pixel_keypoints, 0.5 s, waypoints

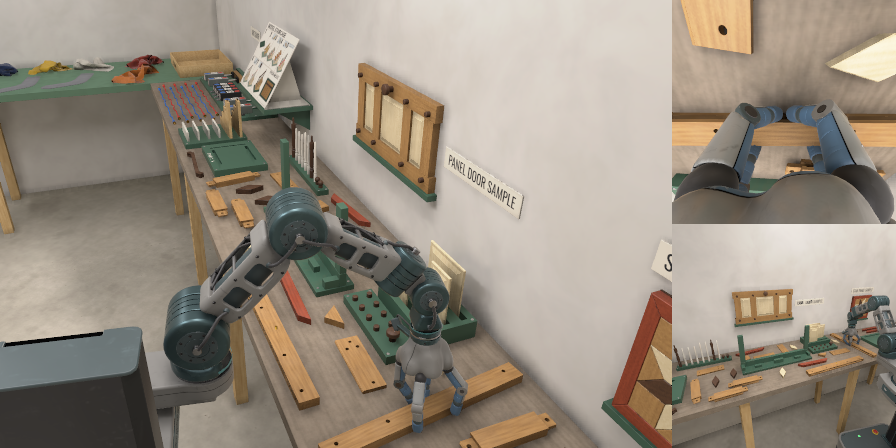R 177 363 1137, 3 91 41, 96 9 -27, 62, tips 0 -16 160, 18 0 157, 0 65 159, -64 0 159. Base. Camera 888, 2 -87 -49

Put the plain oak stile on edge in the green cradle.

R581600462569677461602672475t500521489i485500492m500478499r520500499 B500500500
